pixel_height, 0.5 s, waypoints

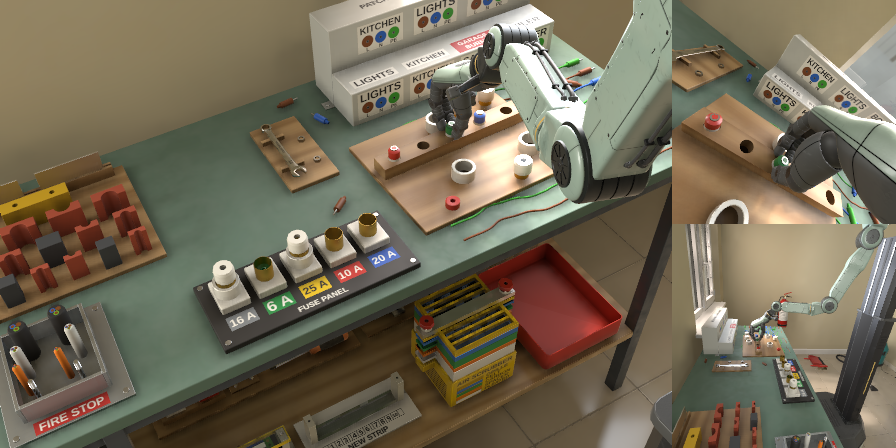R 161 919 1145, 0 100 0, -44 0 90, 15, tips 20 39 149, 31 73 150, 8 74 150, -13 48 80. Base. Camera 975, -4 71 70, 100 6 0

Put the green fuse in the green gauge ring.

R452116076500500500485t501508498i499497499m500495498r500500493
